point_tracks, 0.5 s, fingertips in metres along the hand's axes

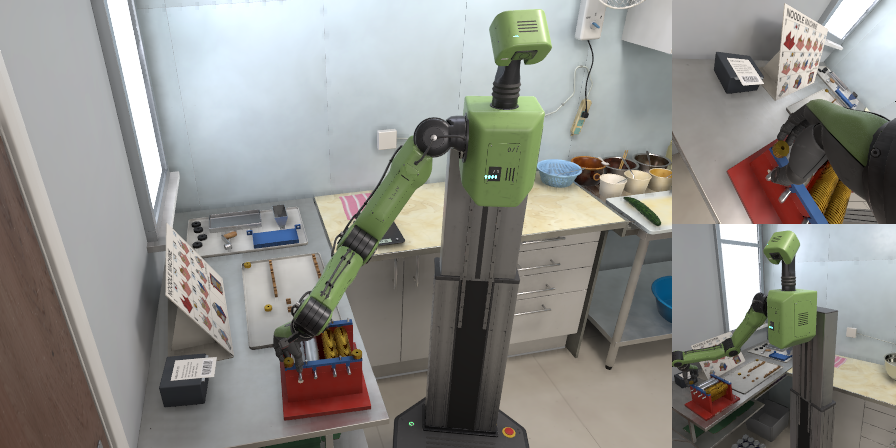R -117 346 1380, 5 88 47, -60 -35 72, 44, tips 10 12 124, 24 70 125, 7 71 125, -10 40 66. Base. Camera 1973, -3 -87 -49
0: (284.5, 322.1, 1.323)
1: (295.8, 366.6, 1.357)
2: (282.1, 353.3, 1.402)
3 thumb: (0.010, 0.012, 0.124)
4 index: (0.024, 0.070, 0.125)
5 middle: (0.007, 0.071, 0.125)
6 ring: (-0.010, 0.040, 0.066)
base: (0.000, 0.000, 0.000)

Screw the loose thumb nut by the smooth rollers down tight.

0: (283.4, 322.1, 1.323)
1: (293.9, 365.3, 1.361)
2: (282.0, 354.6, 1.398)
3 thumb: (0.014, 0.023, 0.124)
6 ring: (-0.010, 0.040, 0.065)
base: (0.000, 0.000, -0.001)
